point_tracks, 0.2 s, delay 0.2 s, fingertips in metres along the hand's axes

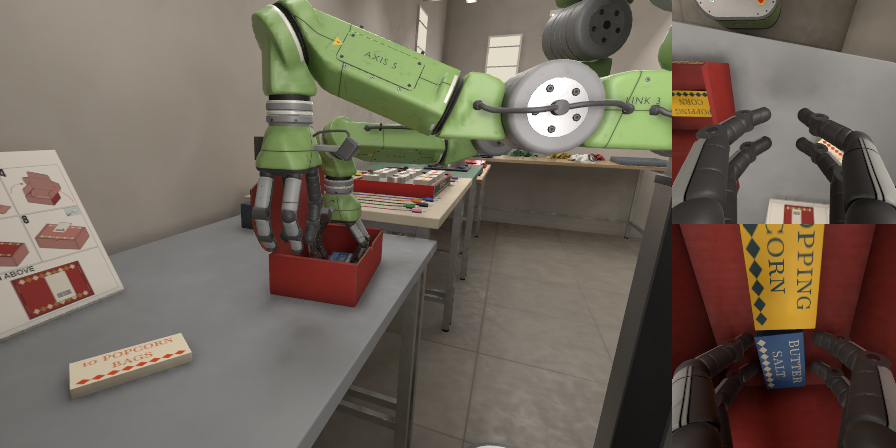R 5 75 818, 0 95 31, -96 -9 28, 61, tips 19 -39 146, 18 38 146, -18 38 147, -18 -38 147. L -62 18 516, -2 97 25, -29 23 -93, 27, tips 18 22 147, 18 -22 147, -18 -22 147, -18 22 147. Base. Camera 300, 2 -97 -25
0: (337.6, 204.5, 0.780)
1: (355.4, 259.9, 0.806)
2: (319.8, 255.4, 0.829)
3 thumb: (0.019, -0.039, 0.146)
4 index: (0.018, 0.038, 0.146)
5 middle: (-0.018, 0.038, 0.147)
6 ring: (-0.018, -0.038, 0.147)
10: (289.2, 147.4, 0.486)
11: (282.9, 241.0, 0.494)
12: (296.7, 231.8, 0.538)
13 thumb: (0.018, 0.022, 0.147)
14 index: (0.018, -0.022, 0.147)
15 middle: (-0.018, -0.022, 0.147)
16 ring: (-0.018, 0.022, 0.147)
base: (0.000, 0.000, 0.000)

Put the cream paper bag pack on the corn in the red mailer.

0: (337.4, 197.5, 0.778)
1: (355.3, 253.3, 0.804)
2: (319.5, 249.0, 0.827)
6 ring: (-0.018, -0.039, 0.147)
10: (268.3, 155.0, 0.477)
11: (259.1, 251.6, 0.478)
12: (273.8, 239.1, 0.534)
13 thumb: (0.018, 0.030, 0.147)
14 index: (0.018, -0.030, 0.147)
15 middle: (-0.018, -0.030, 0.147)
16 ring: (-0.018, 0.030, 0.147)
